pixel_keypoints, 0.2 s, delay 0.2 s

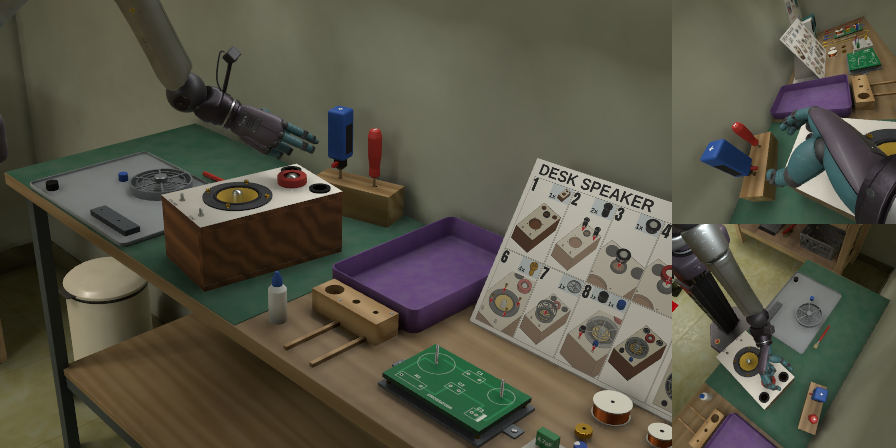R -76 -172 1802, 60 23 76, 67 38 -64, 66, tips 15 6 124, 24 87 125, 6 88 125, -10 40 66, -22 39 59. Base. Camera 821, 1 -90 -43

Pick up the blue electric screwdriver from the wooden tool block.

R439349525462345524496360525t500500500i500500500m500500500r500500500l501500500 B500500500
